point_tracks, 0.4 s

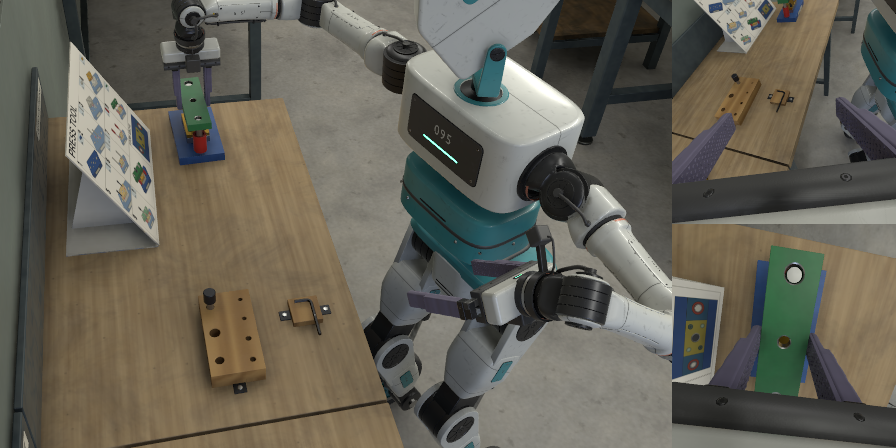R -345 -296 1932, -9 65 75, 96 -14 24, 56. L 175 92 1247, -56 -3 83, 79 -32 53, 128. Base. Camera 1220, 6 -73 -68
0: (190.0, 60.4, 1.842)
1: (176.4, 102.1, 1.923)
2: (207.9, 98.7, 1.941)
10: (504.2, 289.5, 1.148)
11: (480.4, 265.6, 1.286)
12: (412.5, 299.3, 1.208)
base: (0.000, 0.000, 0.000)

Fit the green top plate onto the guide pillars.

0: (190.7, 62.5, 1.844)
1: (179.0, 103.8, 1.927)
2: (206.5, 100.9, 1.943)
10: (505.3, 290.0, 1.148)
11: (481.3, 265.9, 1.286)
12: (413.4, 299.7, 1.208)
